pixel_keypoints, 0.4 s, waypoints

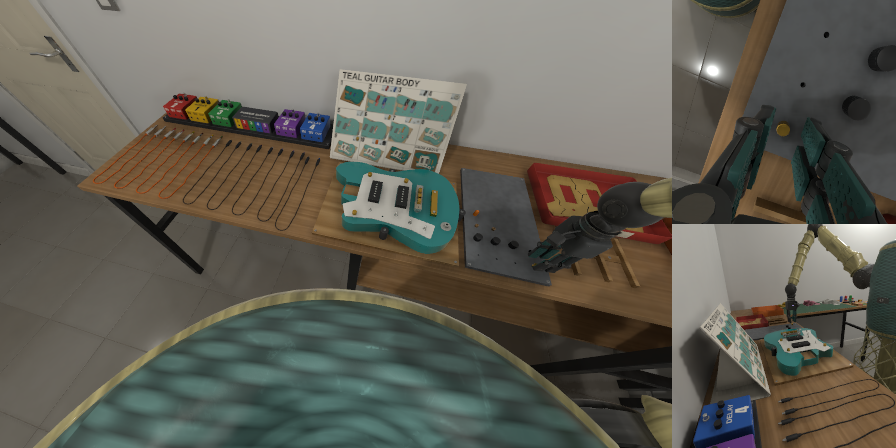R 560 97 643, 0 58 82, 14 -81 57, 29. Base. Head 7 55. Camera 636, 0 -57 -82

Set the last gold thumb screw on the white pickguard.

R739521515706566516701546509 B500500500 E500500
